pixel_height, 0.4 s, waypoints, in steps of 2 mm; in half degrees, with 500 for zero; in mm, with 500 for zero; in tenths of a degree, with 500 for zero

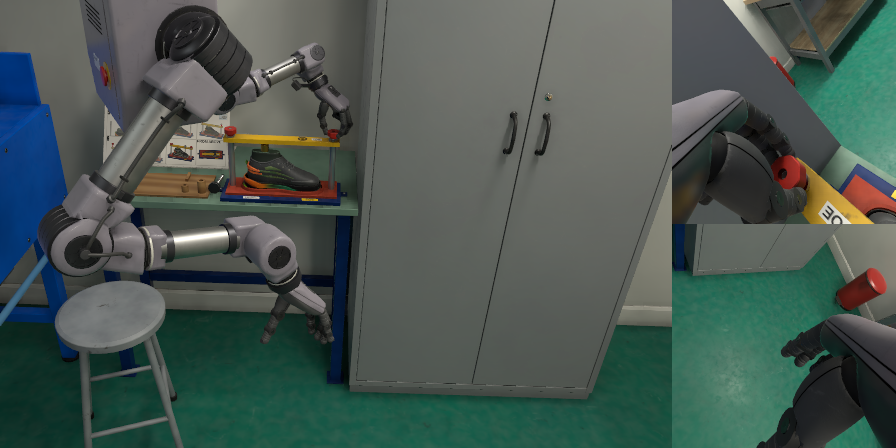R -55 809 922, -20 96 -22, 80 29 53, 96, tips 15 -12 123, 26 105 124, 5 106 125, -16 106 122, -40 102 103. L 20 698 1708, -1 100 1, -93 -1 38, 28, tips 16 -26 124, 22 -68 125, 5 -69 125, -12 -41 57, -27 -39 52. Base. Camera 1691, 2 51 86, 100 -4 0

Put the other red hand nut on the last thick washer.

R291334441500500500500t500500500i500500500 L332131497499566500485t500481494i500507498m500509497r500500499l500499499 B500500500
